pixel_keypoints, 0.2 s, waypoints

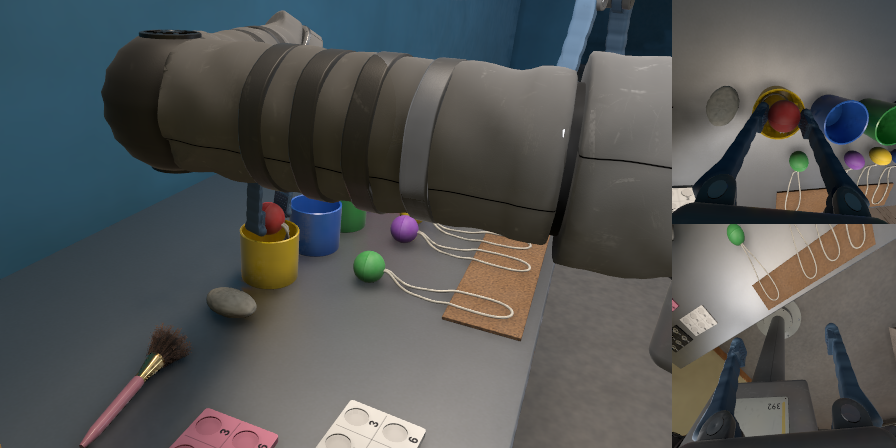R 300 -153 688, -5 91 42, 72 -26 64, 124. L -101 -14 858, -15 81 57, 51 -43 74, 48. Camera 455, 5 -91 -42

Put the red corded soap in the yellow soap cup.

R769152500 L440381501444475497421499505
